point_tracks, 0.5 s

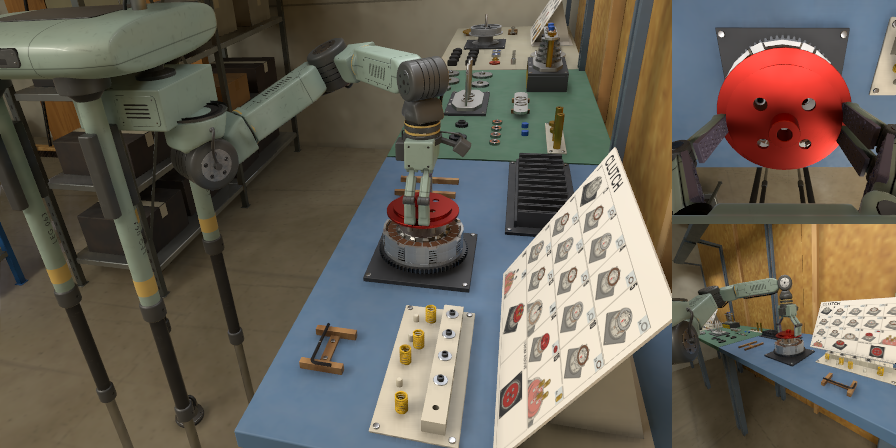R 166 -33 1032, 8 87 48, -29 48 -82, 112. Base. Camera 605, -8 -87 -49
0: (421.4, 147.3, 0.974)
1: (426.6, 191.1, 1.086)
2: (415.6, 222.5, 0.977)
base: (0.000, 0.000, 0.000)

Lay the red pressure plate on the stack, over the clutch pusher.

0: (421.9, 148.8, 0.977)
1: (426.8, 193.3, 1.085)
2: (416.6, 222.4, 0.985)
